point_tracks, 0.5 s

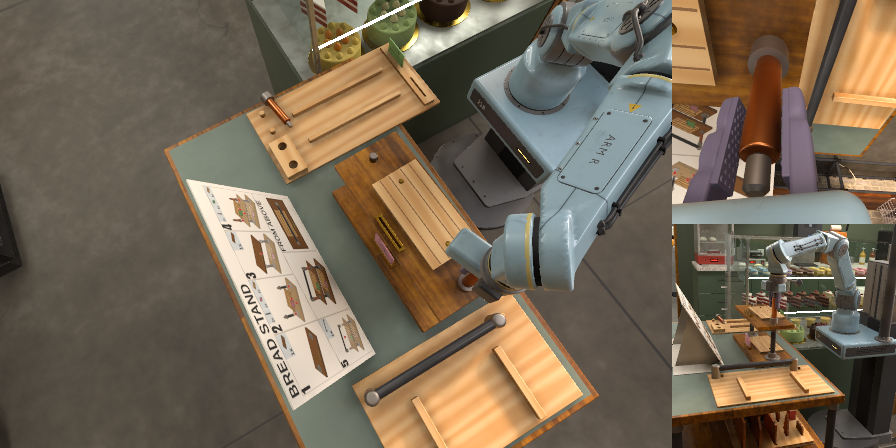R 236 91 598, 5 32 95, 76 60 -24, 26. Base. Camera 853, -5 -32 -95
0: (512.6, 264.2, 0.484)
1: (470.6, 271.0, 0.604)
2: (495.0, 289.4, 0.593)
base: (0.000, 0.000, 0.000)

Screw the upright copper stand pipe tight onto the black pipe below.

0: (511.8, 265.2, 0.484)
1: (477.2, 276.0, 0.601)
2: (486.7, 285.7, 0.595)
